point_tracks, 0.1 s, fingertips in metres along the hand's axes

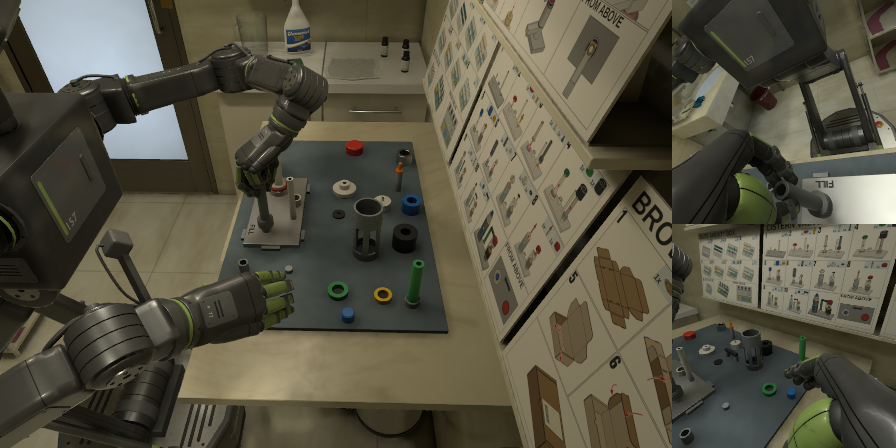R -134 99 628, -6 14 99, 95 -30 10, 96, tips 15 -12 123, 21 106 124, 4 106 125, -13 107 122, -28 104 102. L -153 -74 885, 1 75 67, 90 -30 33, 10, tips 14 -33 124, 24 -58 125, 5 -58 125, -10 -43 56, -22 -42 51. Base. Camera 674, 0 -74 -67
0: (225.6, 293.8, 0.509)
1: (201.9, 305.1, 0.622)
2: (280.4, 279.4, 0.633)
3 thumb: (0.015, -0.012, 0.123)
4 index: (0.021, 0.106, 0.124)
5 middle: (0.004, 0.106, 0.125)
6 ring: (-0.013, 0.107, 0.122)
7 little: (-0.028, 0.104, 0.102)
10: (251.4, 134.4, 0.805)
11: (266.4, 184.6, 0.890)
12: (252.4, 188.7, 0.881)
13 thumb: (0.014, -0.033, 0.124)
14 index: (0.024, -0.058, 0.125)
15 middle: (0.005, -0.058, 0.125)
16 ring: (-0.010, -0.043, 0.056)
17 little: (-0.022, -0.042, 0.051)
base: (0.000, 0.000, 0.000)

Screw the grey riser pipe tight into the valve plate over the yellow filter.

0: (225.5, 294.2, 0.509)
1: (201.9, 305.4, 0.622)
2: (280.3, 279.7, 0.633)
10: (250.6, 135.0, 0.803)
11: (263.3, 186.2, 0.886)
12: (253.5, 187.9, 0.882)
13 thumb: (0.015, -0.057, 0.114)
14 index: (0.022, -0.048, 0.121)
15 middle: (0.005, -0.048, 0.120)
16 ring: (-0.011, -0.043, 0.056)
